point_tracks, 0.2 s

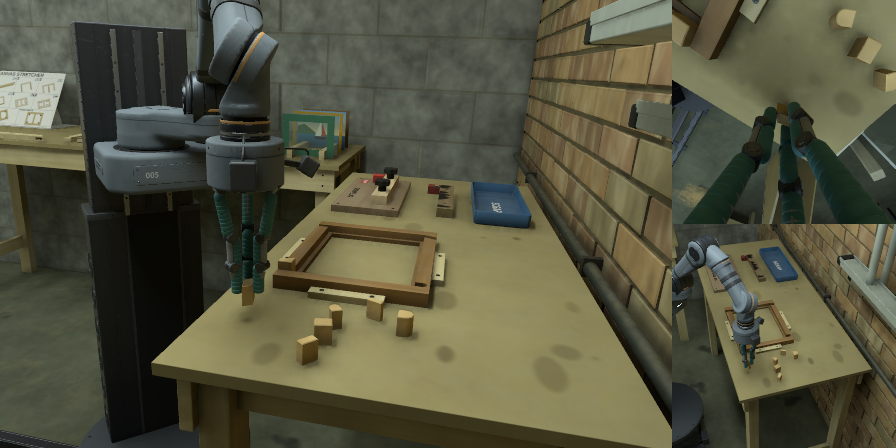R -123 80 723, -3 96 29, 92 14 -37, 17. Base. Camera 1208, 4 -96 -29
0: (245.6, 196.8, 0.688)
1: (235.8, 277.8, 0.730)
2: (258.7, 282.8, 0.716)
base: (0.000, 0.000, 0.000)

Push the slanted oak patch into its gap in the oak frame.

0: (268.3, 177.7, 0.709)
1: (262.4, 258.7, 0.747)
2: (275.1, 260.7, 0.741)
